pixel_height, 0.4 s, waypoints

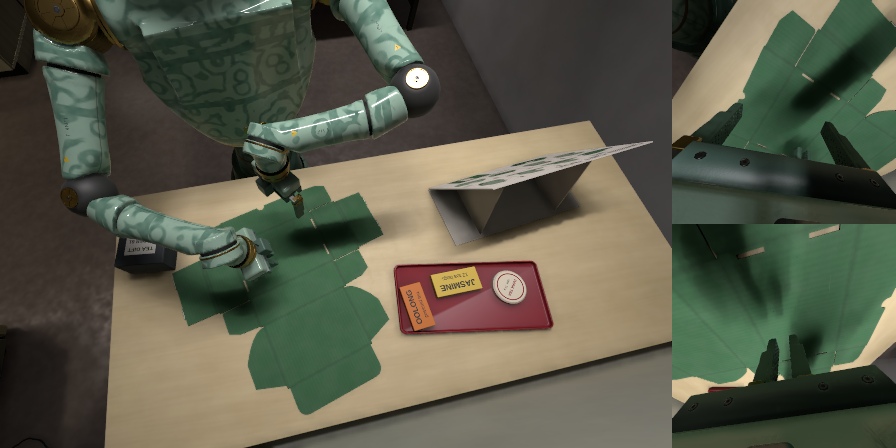R -149 775 223, 31 94 16, -45 -1 90, 16. L -117 705 361, 2 100 -4, 71 -4 -70, 110. Base. Camera 853, 2 92 38, 100 -2 0

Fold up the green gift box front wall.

R272261051500500500500 L277203057499535499500 B500500500
